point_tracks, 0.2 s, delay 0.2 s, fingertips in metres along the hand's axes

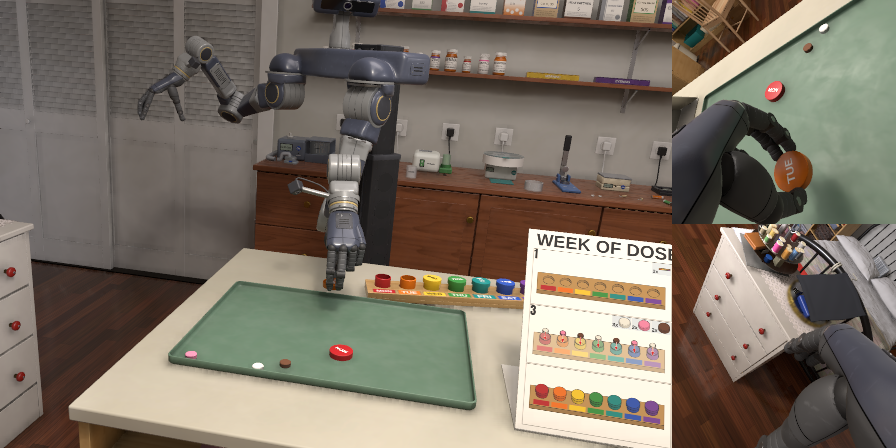R -536 -331 1735, -7 96 27, -93 3 -35, 96, tips 15 -12 123, 21 106 124, 4 106 125, -13 107 122, -28 104 102. L -5 113 1139, -7 96 26, -8 -27 96, 35, tips 15 -20 124, 24 -70 125, 6 -70 125, -10 -42 57, -22 -42 52. Base. Camera 1290, 7 -96 -27
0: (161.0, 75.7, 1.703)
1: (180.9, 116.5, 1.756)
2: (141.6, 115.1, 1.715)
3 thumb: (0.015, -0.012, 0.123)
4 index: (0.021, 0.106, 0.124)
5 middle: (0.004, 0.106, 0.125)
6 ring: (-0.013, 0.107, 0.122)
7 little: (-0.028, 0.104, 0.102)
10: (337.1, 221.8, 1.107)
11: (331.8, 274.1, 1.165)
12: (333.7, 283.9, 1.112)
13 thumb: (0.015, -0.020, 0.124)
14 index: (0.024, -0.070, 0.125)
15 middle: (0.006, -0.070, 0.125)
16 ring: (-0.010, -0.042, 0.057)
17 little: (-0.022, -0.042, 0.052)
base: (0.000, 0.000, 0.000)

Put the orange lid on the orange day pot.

10: (376.2, 217.2, 1.164)
11: (369.8, 268.3, 1.215)
12: (372.3, 275.0, 1.177)
13 thumb: (0.017, -0.035, 0.121)
14 index: (0.023, -0.063, 0.124)
15 middle: (0.006, -0.063, 0.123)
16 ring: (-0.010, -0.043, 0.056)
17 little: (-0.022, -0.042, 0.051)
